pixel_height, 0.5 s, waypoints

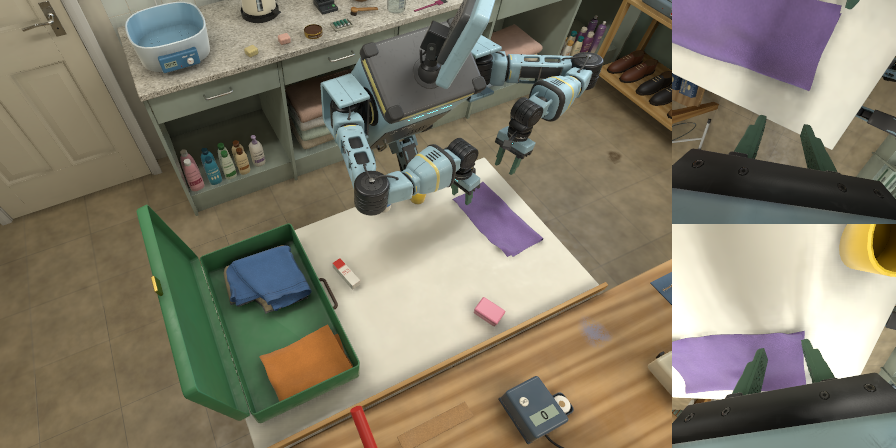R 381 1192 960, 19 98 2, -58 10 81, 48. L 536 1157 1057, -7 99 -14, -61 7 79, 49. Base. Camera 1240, -2 81 58, 100 3 0

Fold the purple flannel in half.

R459192040503512502500 L506166079499513502500 B500500500
